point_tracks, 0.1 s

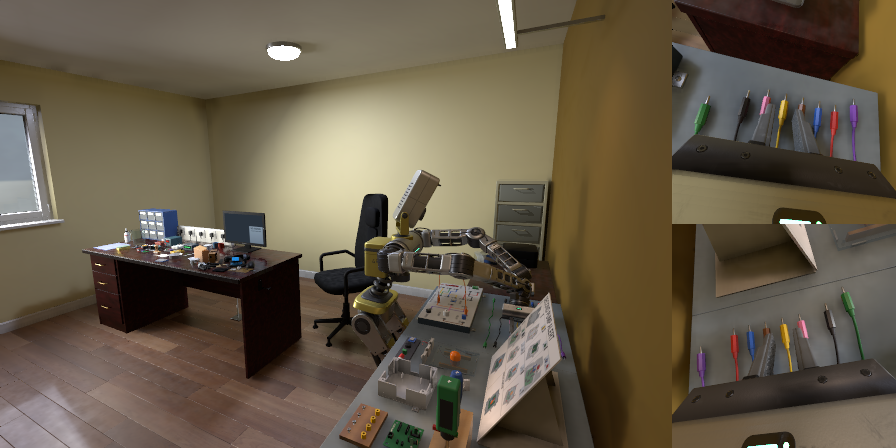R 662 420 1251, -31 83 -46, -88 -6 47, 26. L 873 352 1629, 33 62 71, 88 7 -47, 25. Base. Camera 671, -2 -99 -17
0: (518.1, 306.7, 1.306)
1: (523.3, 339.2, 1.240)
2: (509.1, 336.4, 1.262)
10: (519.6, 284.5, 1.544)
11: (523.8, 297.8, 1.618)
12: (513.0, 296.2, 1.639)
base: (0.000, 0.000, 0.000)

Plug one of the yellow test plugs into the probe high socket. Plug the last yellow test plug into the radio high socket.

0: (517.7, 311.3, 1.308)
1: (523.0, 343.2, 1.236)
2: (508.8, 340.4, 1.257)
10: (519.3, 287.8, 1.548)
11: (523.6, 299.5, 1.626)
12: (512.9, 297.9, 1.647)
